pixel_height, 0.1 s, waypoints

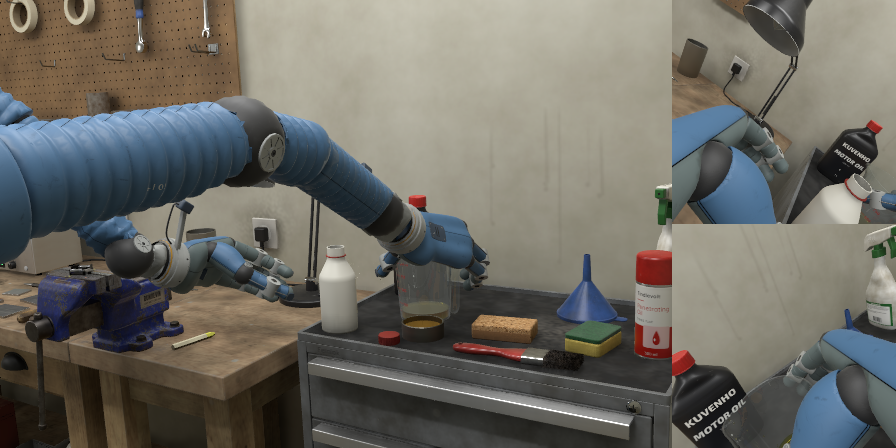R 161 383 1508, -13 64 76, 99 2 16, 145, tips 26 -12 197, 37 159 200, 7 159 200, -22 157 194. L -130 386 1449, 88 47 9, 10 0 -99, 96, tips 26 -14 198, 37 -136 200, 7 -136 200, -22 -137 194. Camera 490, -1 19 98, 100 6 0

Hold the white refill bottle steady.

R425264111499499499505t500499500i500502500m500504500r500506500 L305288088500499500500t500500500i500499500m500501500r500500500
